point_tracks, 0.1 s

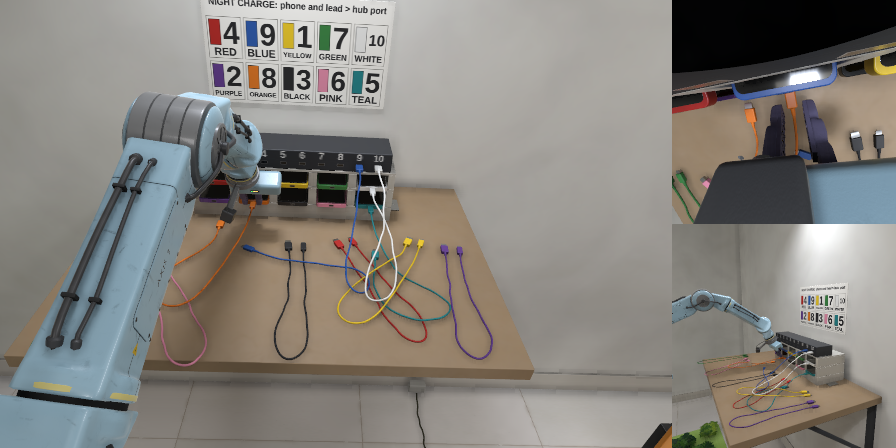R -197 -55 1021, -6 47 88, 100 3 5, 19. Camera 609, 5 -83 -56
0: (239.9, 167.1, 0.915)
1: (237.8, 197.8, 1.020)
2: (255.6, 198.5, 1.022)

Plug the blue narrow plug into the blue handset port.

0: (243.6, 163.0, 0.896)
1: (238.5, 196.8, 0.997)
2: (256.8, 196.6, 1.001)
